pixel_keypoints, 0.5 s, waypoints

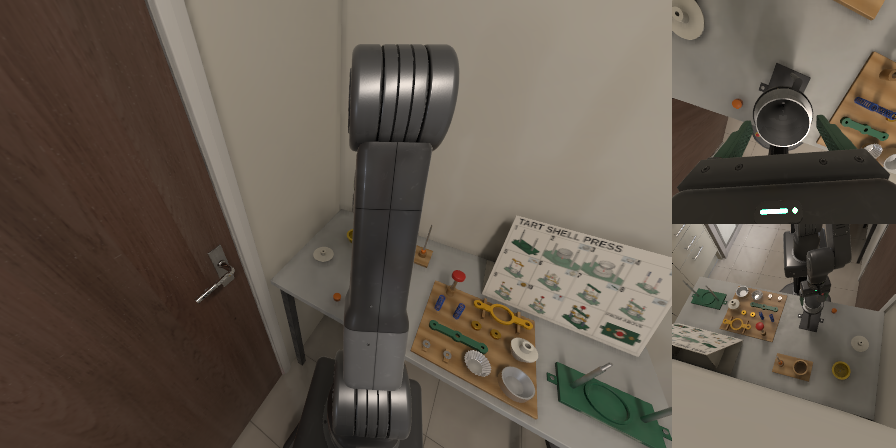R 140 122 752, 0 77 63, 100 4 -5, 92. Base. Camera 760, 0 -77 -63

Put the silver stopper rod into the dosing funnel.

R572479544 B500500500
